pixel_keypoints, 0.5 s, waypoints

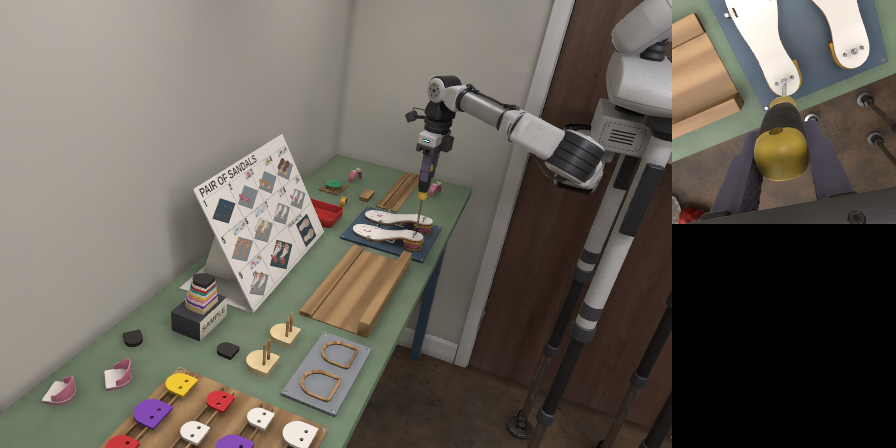R 239 -129 1424, -11 87 47, 54 -35 77, 31. Base. Camera 761, 11 -88 -47

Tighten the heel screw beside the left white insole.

R600358501596429505585420498
